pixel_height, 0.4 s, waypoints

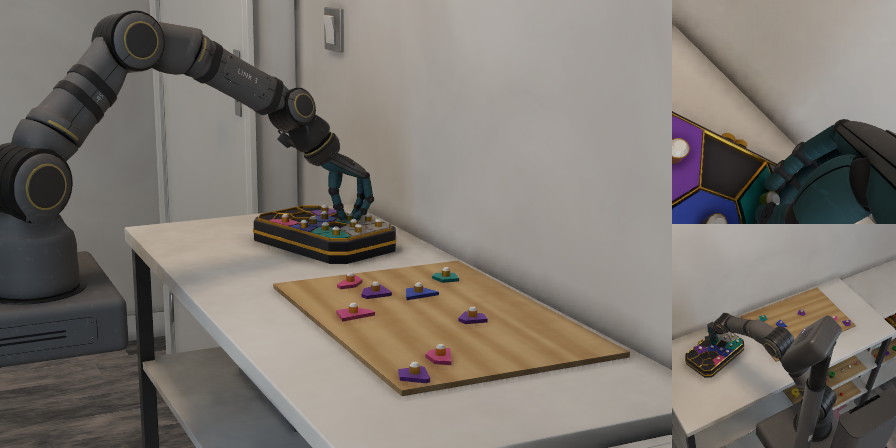R 20 456 1901, 0 100 0, 95 0 32, 10, tips 12 26 105, 18 50 105, 3 49 105. Base. Camera 513, 0 24 97, 100 1 0

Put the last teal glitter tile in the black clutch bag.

R354196087500498500507t500499500i500505500m500505500 B500501500
